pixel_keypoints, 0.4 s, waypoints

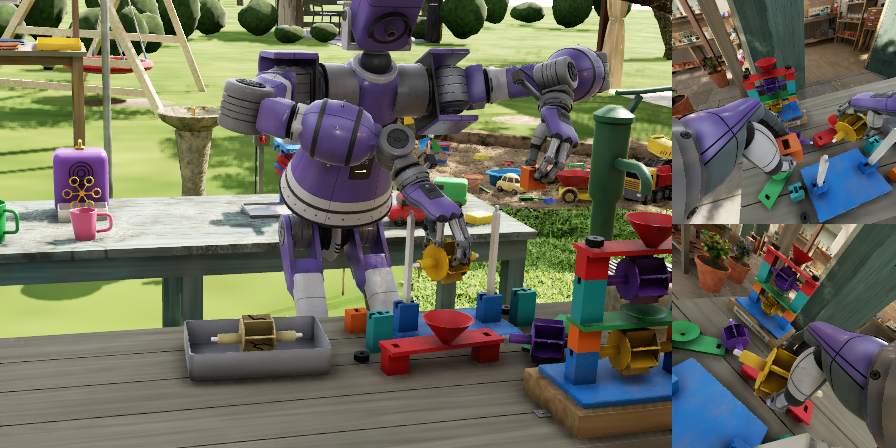R 197 59 1726, 9 98 18, 58 10 -81, 57, tips 15 7 124, 24 82 125, 6 75 125, -10 43 56. L 380 -96 1836, -42 91 9, -35 -25 90, 25, tips 15 -27 124, 24 -66 125, 6 -67 125, -10 -43 55. Base. Camera 665, 4 -97 -25

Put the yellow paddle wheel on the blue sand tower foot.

R614471552610563546628569551t501521499i499489499m500492498r500500500 L724337500693421496701426504t502480494i499510498m500509497r500500500 B500500500
